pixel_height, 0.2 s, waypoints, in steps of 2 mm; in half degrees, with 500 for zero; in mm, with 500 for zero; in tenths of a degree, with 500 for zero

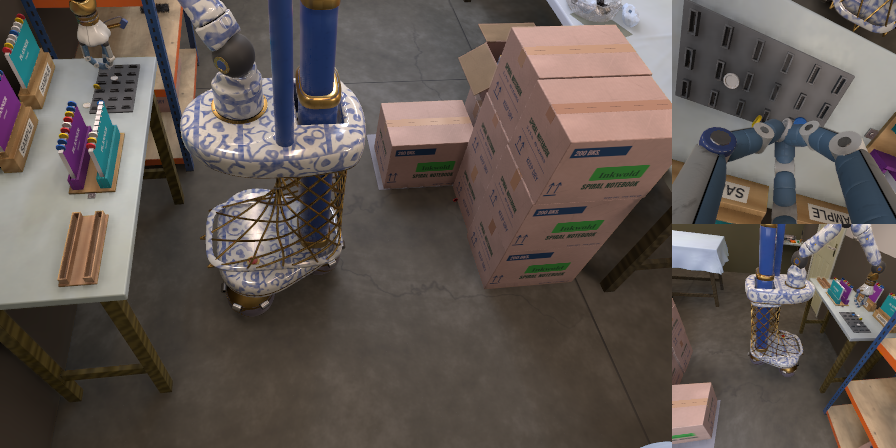R -655 1030 1341, 1 100 1, -1 1 -100, 0, tips 0 -8 145, 3 6 143, -7 5 145. Base. Camera 1915, 4 80 59, 100 -6 0

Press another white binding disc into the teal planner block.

R102070450499498500539t500529478i471480470m535479465 B500500500
